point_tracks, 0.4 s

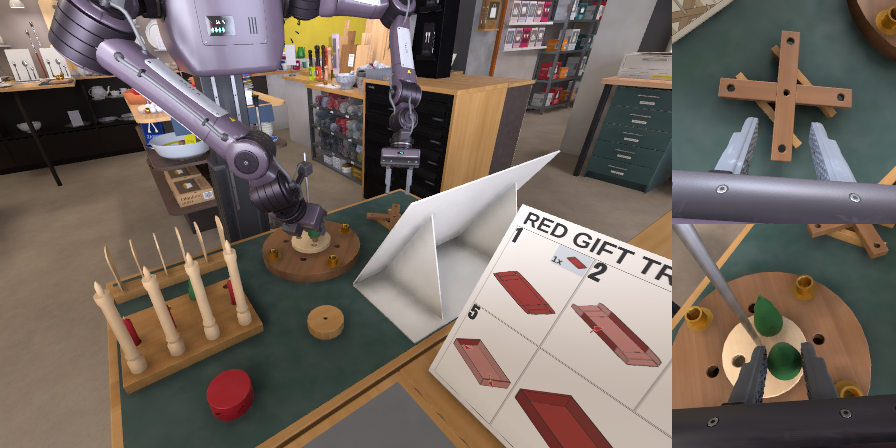R -52 11 775, 30 33 89, 91 19 -38, 30. L 183 -99 960, -8 100 1, -98 -8 20, 46. Base. Camera 483, -3 -86 -50
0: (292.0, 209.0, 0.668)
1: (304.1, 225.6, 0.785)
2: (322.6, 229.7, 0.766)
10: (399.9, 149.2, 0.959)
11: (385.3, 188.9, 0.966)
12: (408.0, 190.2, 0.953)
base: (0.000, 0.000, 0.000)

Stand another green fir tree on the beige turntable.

0: (291.5, 209.4, 0.668)
1: (309.0, 227.2, 0.779)
2: (316.4, 228.8, 0.771)
10: (399.8, 149.3, 0.958)
11: (385.2, 189.0, 0.966)
12: (407.9, 190.4, 0.953)
